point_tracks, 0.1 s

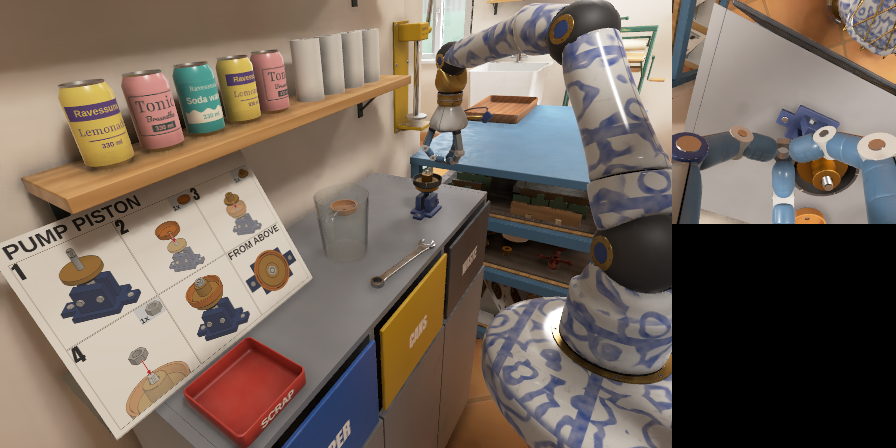R 289 -162 1010, 8 87 49, -66 41 -63, 12, tips 0 -15 132, 12 7 132, -11 6 132. Base. Camera 485, -8 -88 -48
0: (447.8, 115.2, 0.951)
1: (448.0, 159.4, 1.019)
2: (442.2, 163.2, 1.000)
3: (0.000, -0.015, 0.132)
4: (0.012, 0.007, 0.132)
5: (-0.011, 0.006, 0.132)
base: (0.000, 0.000, 0.000)

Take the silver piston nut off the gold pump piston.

0: (452.6, 119.4, 0.964)
1: (451.9, 163.3, 1.028)
2: (447.3, 165.6, 1.018)
3: (0.000, -0.009, 0.128)
4: (0.002, 0.004, 0.126)
5: (-0.002, 0.001, 0.125)
